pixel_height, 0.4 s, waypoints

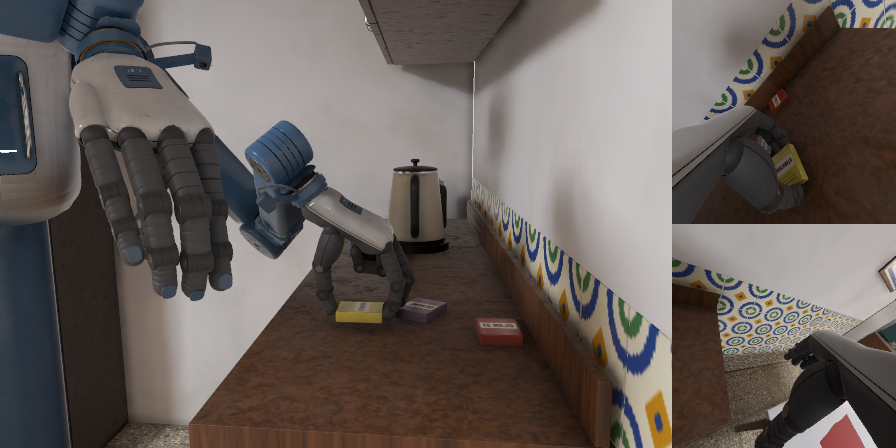R -155 110 515, 0 100 0, 60 0 -80, 136, tips 21 -15 175, 30 148 177, 6 149 178, -18 150 173, -40 147 146. L 34 274 871, 1 98 18, -99 -2 14, 71, tips 21 -19 176, 34 -112 178, 9 -112 178, -14 -57 92, -30 -56 83. Camera 310, 0 16 99, 100 2 0

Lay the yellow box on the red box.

R174255200500500500500 L381287067498537500484t501489499i499506499m500506499r500500494l501499495
